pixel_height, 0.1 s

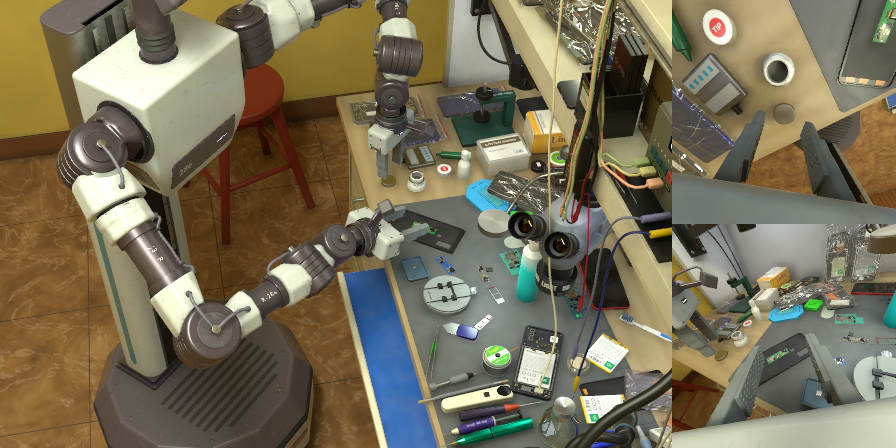R 127 1399 1365, 71 32 62, 66 0 -75, 54. L 89 1459 1581, 1 100 0, -59 1 -81, 46. Camera 1499, -1 72 70, 100 2 0

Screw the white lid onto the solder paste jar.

R413219100 L387171029500498500500
